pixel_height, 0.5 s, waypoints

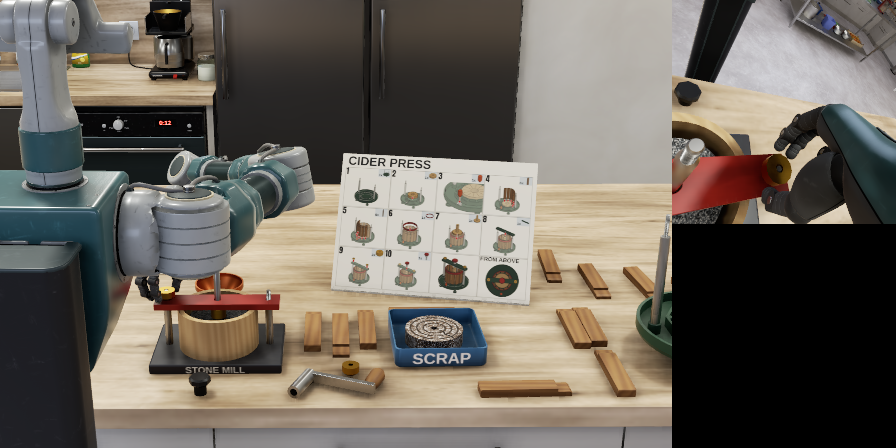R -315 750 1651, -1 100 -4, -54 -4 -84, 39, tips 15 20 124, 24 74 125, 6 74 125, -10 40 66, -21 39 59. Base. Camera 879, 0 35 94, 100 0 0

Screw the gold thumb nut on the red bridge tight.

R164288130501398500501t500500500m500500501r500500500l500500500 B500500500
